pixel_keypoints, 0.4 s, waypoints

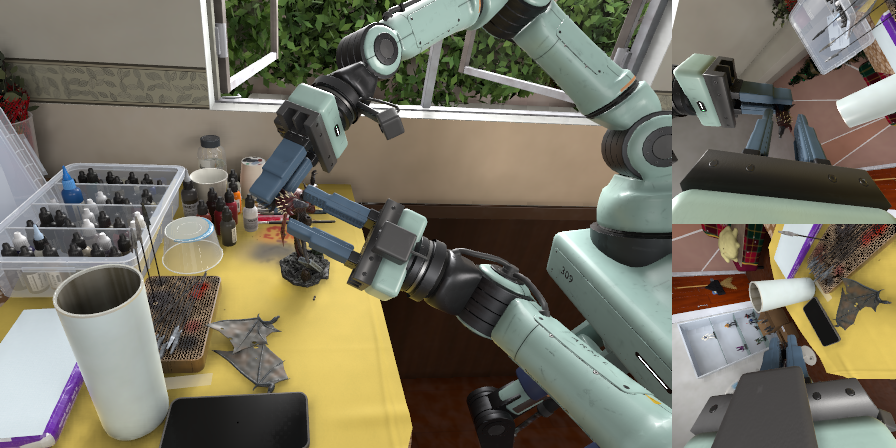R -76 -34 470, -53 81 -26, 20 42 89, 12. L -32 -12 456, -90 -43 1, -42 86 -30, 32. Camera 459, 7 -85 -52

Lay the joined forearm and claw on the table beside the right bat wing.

R491347503432459522440471504 L644606441527577432554487448
